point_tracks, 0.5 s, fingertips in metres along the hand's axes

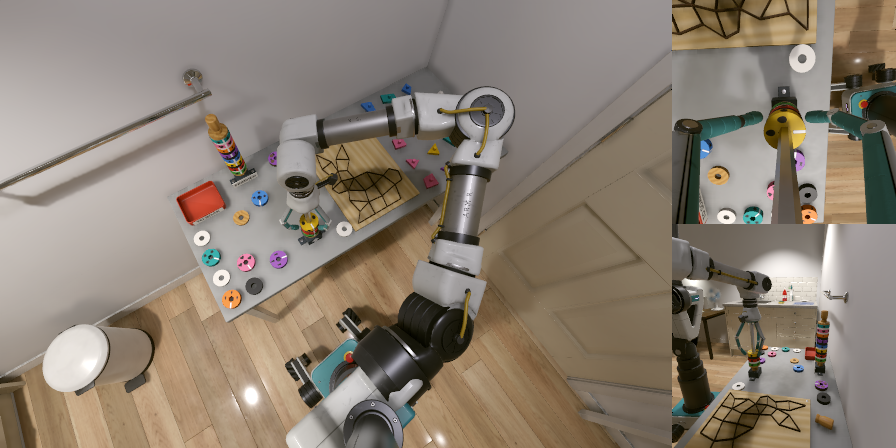R -78 -10 897, 0 36 93, -1 93 -36, 62, tips 0 -38 199, 33 19 199, -33 19 199. Camera 1721, 0 -36 -93
0: (303.7, 201.9, 0.785)
1: (308.4, 206.3, 0.911)
2: (307.2, 233.2, 0.882)
3 thumb: (0.000, -0.038, 0.199)
4 index: (0.033, 0.019, 0.199)
5 middle: (-0.033, 0.019, 0.199)

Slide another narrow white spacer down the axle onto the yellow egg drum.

0: (302.8, 197.7, 0.762)
1: (307.7, 202.6, 0.889)
2: (306.5, 230.5, 0.859)
